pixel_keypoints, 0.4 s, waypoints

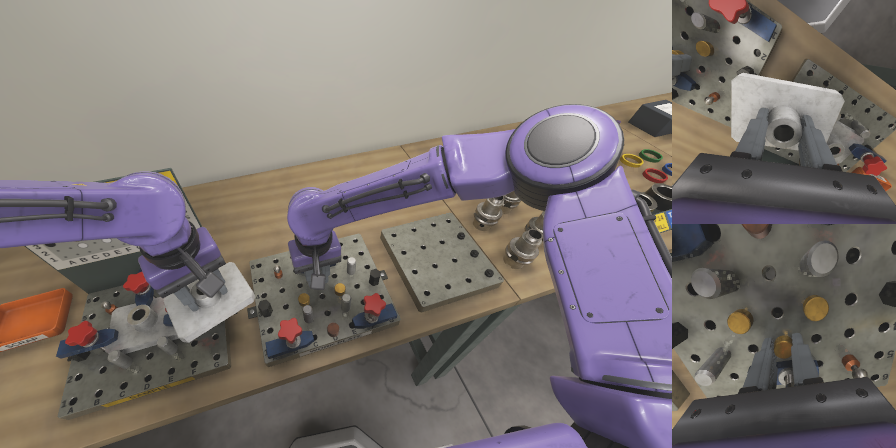R -42 118 656, 0 65 76, -95 23 -20, 23. L -220 117 501, 0 65 76, -79 46 -40, 40. Base. Camera 589, 0 -65 -76

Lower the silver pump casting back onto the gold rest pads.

R478530500493573503468583498 L342539496356613501384589493 B500500500
